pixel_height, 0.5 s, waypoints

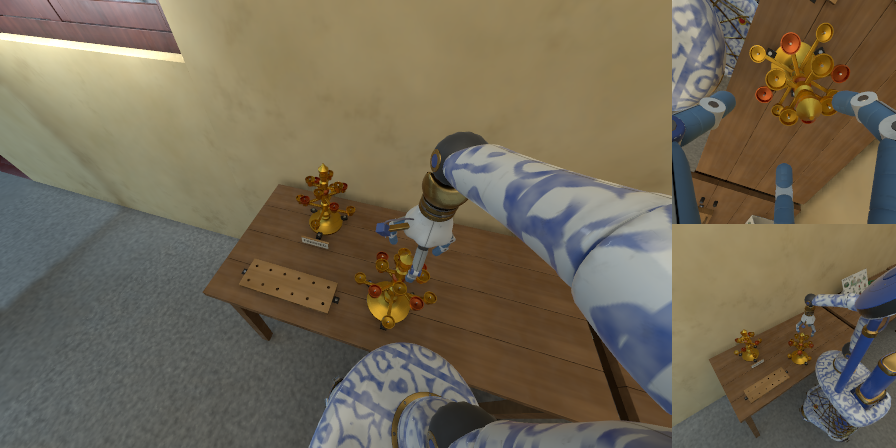R 172 451 279, 0 100 0, 32 -1 95, 94, tips 0 -55 147, 48 27 147, -47 27 146. Base. Camera 828, 0 78 63, 100 0 0

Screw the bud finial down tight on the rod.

R413258389499500500501t500500500i500500500m500500500 B500500500
